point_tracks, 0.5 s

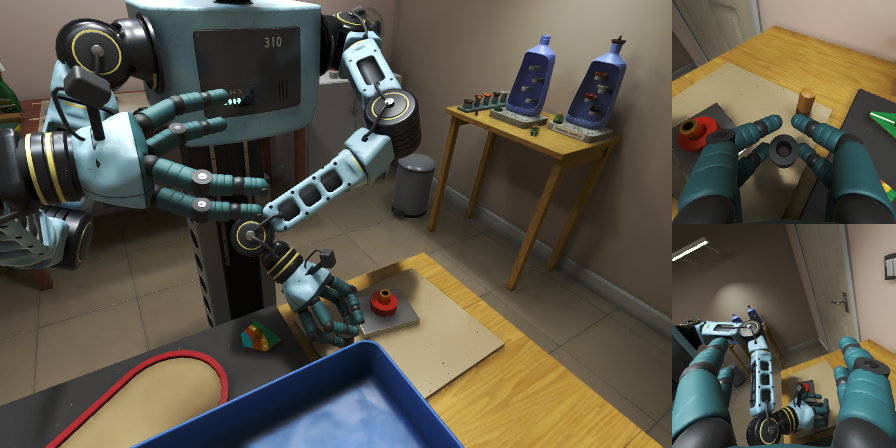R -106 -73 390, 87 -17 46, 41 78 -47, 112, tips 19 -66 131, 19 66 131, -19 66 131, -19 -66 131. L 23 172 636, 71 70 6, -41 49 -77, 8, tips 19 15 129, 19 -10 127, -19 -22 131, -19 22 131. Base. Camera 1381, 5 -83 -55
0: (95.0, 163.7, 0.335)
1: (214.5, 110.5, 0.421)
2: (250.5, 200.1, 0.359)
3: (0.019, -0.066, 0.131)
4: (0.019, 0.066, 0.131)
5: (-0.019, 0.066, 0.131)
6: (-0.019, -0.066, 0.131)
10: (297.0, 276.6, 0.629)
11: (345.3, 332.2, 0.626)
12: (351.8, 320.4, 0.647)
13: (0.019, 0.015, 0.129)
14: (0.019, -0.010, 0.127)
15: (-0.019, -0.022, 0.131)
16: (-0.019, 0.022, 0.131)
base: (0.000, 0.000, 0.000)

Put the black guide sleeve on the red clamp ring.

0: (95.0, 163.6, 0.335)
1: (214.6, 110.6, 0.421)
2: (250.5, 200.0, 0.359)
10: (332.8, 232.7, 0.673)
11: (372.7, 289.7, 0.658)
12: (380.6, 280.8, 0.678)
15: (-0.019, -0.010, 0.127)
16: (-0.019, 0.009, 0.127)
